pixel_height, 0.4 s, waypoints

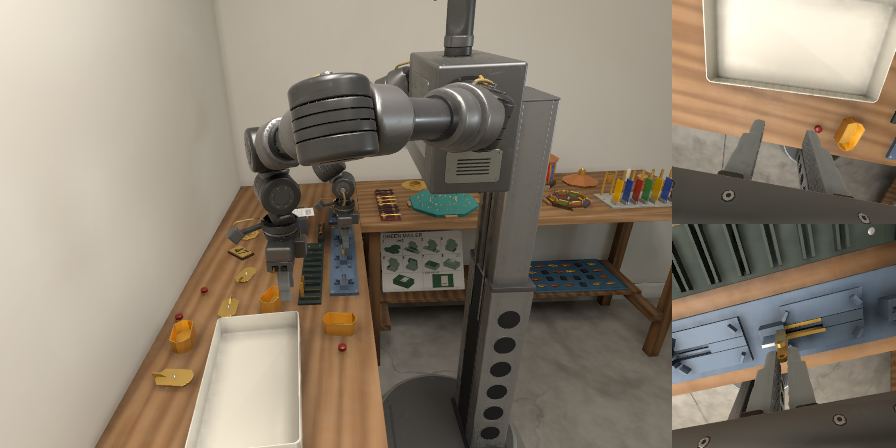R 3 682 1260, 0 100 0, 1 0 100, 9. L -118 478 705, -1 100 0, 1 0 100, 40. Base. Camera 762, -2 43 90, 100 4 0

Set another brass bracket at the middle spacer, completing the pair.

R345245069500500500491 L286287284
